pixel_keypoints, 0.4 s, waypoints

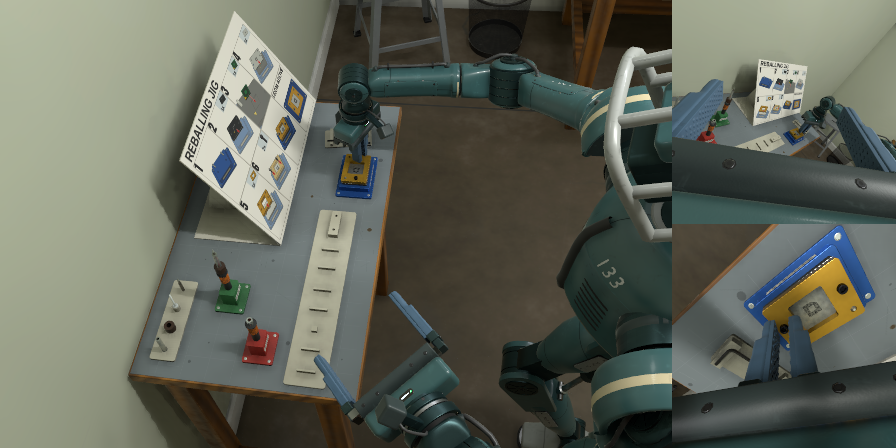R 52 -155 1561, 8 58 81, -55 70 -44, 11. L 31 135 875, -53 -62 58, 76 -65 0, 110. Base. Camera 1240, -9 -57 -82

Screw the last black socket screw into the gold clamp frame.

R519336501520386502526401499 L582775500 B500500500
